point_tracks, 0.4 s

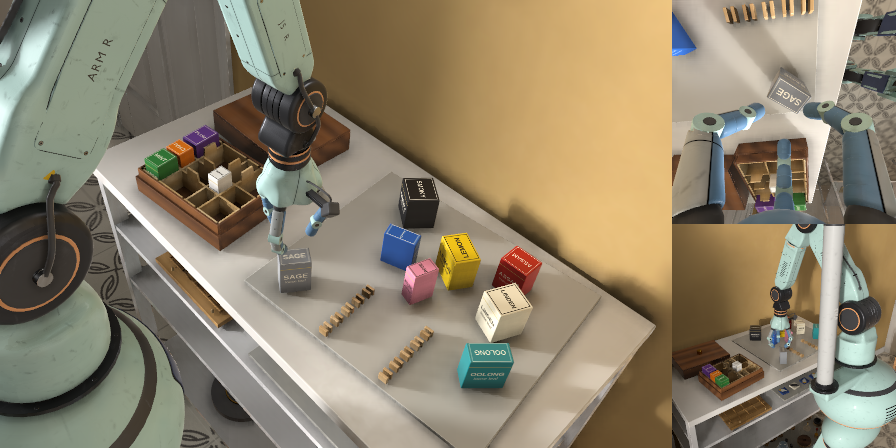R -73 11 986, -5 70 72, -98 11 -18, 51, tips 0 -33 147, 29 16 146, -29 17 146. Base. Camera 824, 5 -71 -71
0: (288.6, 172.8, 0.900)
1: (310.8, 227.5, 0.992)
2: (266.0, 232.8, 0.979)
3: (0.000, -0.033, 0.147)
4: (0.029, 0.016, 0.146)
5: (-0.029, 0.017, 0.146)
base: (0.000, 0.000, 0.000)

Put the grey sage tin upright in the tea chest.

0: (296.2, 186.2, 0.895)
1: (318.2, 241.0, 0.985)
2: (273.2, 245.3, 0.974)
3: (0.000, -0.034, 0.147)
5: (-0.030, 0.017, 0.146)
